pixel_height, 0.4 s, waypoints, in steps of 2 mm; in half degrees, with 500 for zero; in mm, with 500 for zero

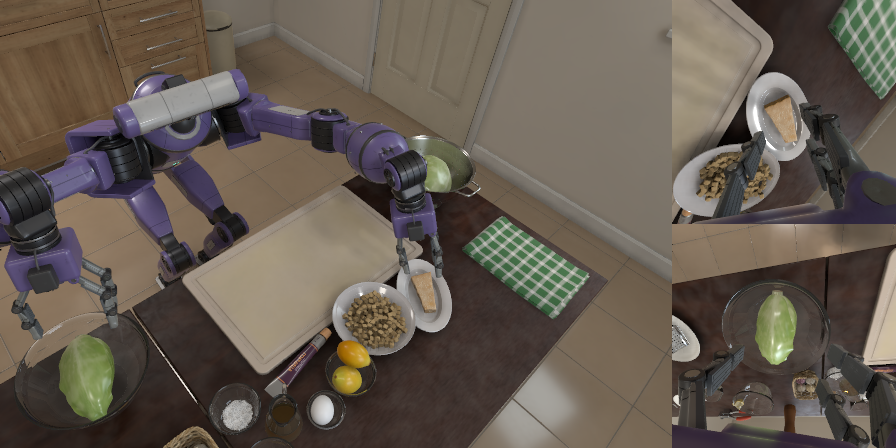R -405 735 420, 11 96 -26, 92 0 38, 108. L 250 837 658, 29 93 -21, 96 -29 1, 56. Camera 1714, 5 74 68, 100 -6 0

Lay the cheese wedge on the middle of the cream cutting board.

R075320489 L423281411502499501496
